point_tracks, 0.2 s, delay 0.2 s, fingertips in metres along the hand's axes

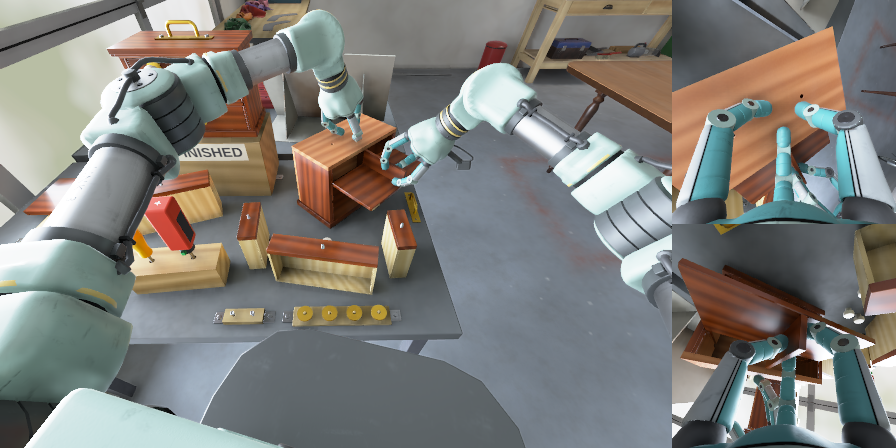R 139 -128 632, -46 35 82, -71 41 -58, 19, tips 0 -2 144, 24 13 149, -17 17 146. L 37 -234 667, 27 31 91, 51 -85 14, 31, tips 0 23 147, 22 -12 147, -19 -11 146. Base. Head 13 47. Camera 1322, 0 -68 -73
0: (433.7, 136.5, 0.534)
1: (399.6, 165.6, 0.643)
2: (389.7, 170.5, 0.620)
3 thumb: (0.000, -0.002, 0.144)
4 index: (0.024, 0.013, 0.149)
5 middle: (-0.017, 0.017, 0.146)
10: (337.0, 91.6, 0.558)
11: (355.0, 119.9, 0.671)
12: (344.7, 136.5, 0.664)
13 thumb: (0.000, 0.023, 0.147)
14 index: (0.022, -0.012, 0.147)
15 middle: (-0.019, -0.011, 0.146)
base: (0.000, 0.000, 0.000)
head: (0.233, 0.820)

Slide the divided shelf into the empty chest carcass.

0: (428.0, 134.4, 0.539)
1: (394.8, 163.5, 0.648)
2: (385.1, 168.1, 0.625)
3 thumb: (0.000, 0.017, 0.131)
4 index: (0.017, -0.002, 0.144)
5 middle: (-0.018, 0.000, 0.143)
10: (337.5, 97.4, 0.568)
11: (356.7, 122.3, 0.682)
12: (343.4, 143.6, 0.672)
14 index: (0.024, -0.020, 0.150)
15 middle: (-0.031, -0.022, 0.151)
